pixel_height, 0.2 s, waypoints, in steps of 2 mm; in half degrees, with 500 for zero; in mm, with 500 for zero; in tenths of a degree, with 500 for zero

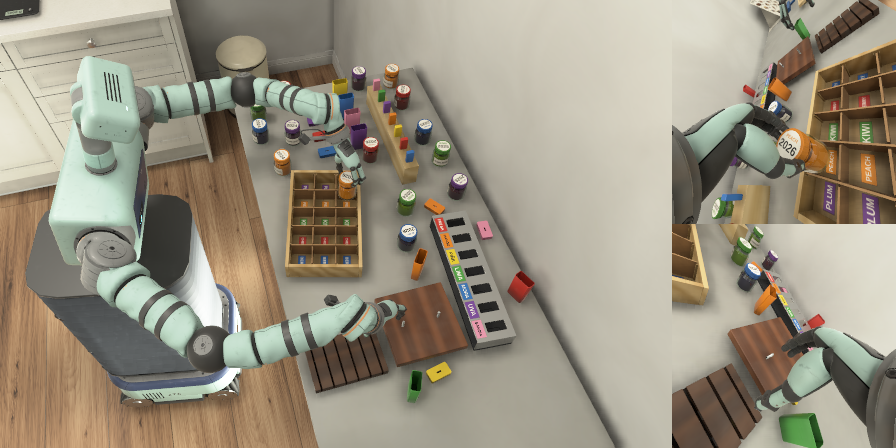R 107 1175 531, 0 100 0, 82 0 58, 72, tips 12 -3 105, 18 81 105, 3 82 105. L 35 1163 949, 0 100 0, -71 0 71, 39, tips 12 -13 104, 18 -65 105, 3 -64 105. Base. Camera 2158, 0 82 57, 100 0 0

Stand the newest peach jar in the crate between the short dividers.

R381322492500500500501t500500500i500500500m500500500 L347185479500500500485t502479496i499513498m500507498 B500500500
